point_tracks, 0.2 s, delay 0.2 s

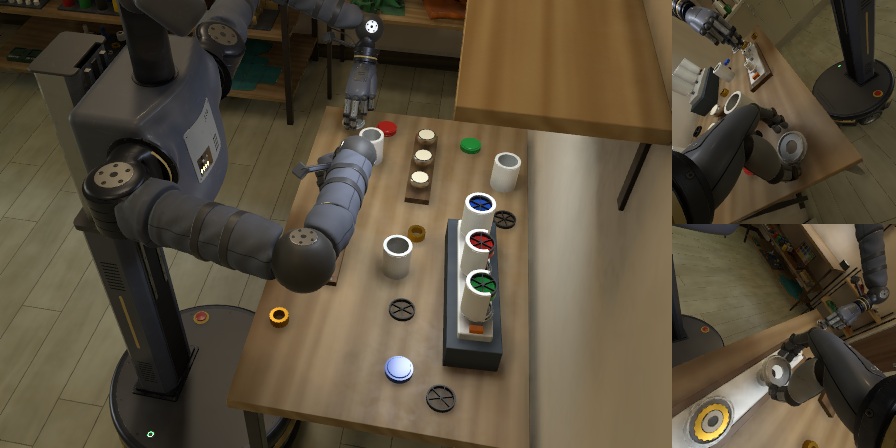R -12 -60 1433, -1 69 73, -31 -70 65, 45, tips 15 14 124, 24 74 125, 6 74 125, -10 43 56, -22 42 51. L 46 -279 1753, -1 71 70, 21 -68 70, 63, tips 15 -8 124, 23 -86 126, 6 -86 125, -10 -40 66, -22 -39 60. Base. Camera 1075, 0 -70 -71
0: (329.8, 151.6, 1.346)
1: (334.2, 205.2, 1.412)
2: (324.8, 184.7, 1.454)
3: (0.015, 0.014, 0.124)
4: (0.024, 0.074, 0.125)
5: (0.006, 0.074, 0.125)
6: (-0.010, 0.043, 0.056)
7: (-0.022, 0.042, 0.051)
10: (354.0, 75.0, 1.669)
11: (355.7, 106.2, 1.782)
12: (349.7, 124.5, 1.724)
13: (0.015, -0.008, 0.124)
14: (0.023, -0.086, 0.126)
15: (0.006, -0.086, 0.125)
16: (-0.010, -0.040, 0.066)
17: (-0.022, -0.039, 0.060)
base: (0.000, 0.000, 0.000)

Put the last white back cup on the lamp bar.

0: (329.6, 160.1, 1.361)
1: (333.0, 210.3, 1.432)
2: (325.9, 194.6, 1.465)
3: (0.017, 0.029, 0.122)
4: (0.024, 0.066, 0.124)
5: (0.006, 0.067, 0.123)
6: (-0.011, 0.043, 0.056)
7: (-0.021, 0.042, 0.051)
10: (353.7, 78.3, 1.676)
11: (354.6, 111.6, 1.781)
12: (350.3, 124.9, 1.739)
13: (0.015, -0.020, 0.124)
14: (0.023, -0.075, 0.126)
15: (0.006, -0.074, 0.125)
17: (-0.021, -0.039, 0.059)
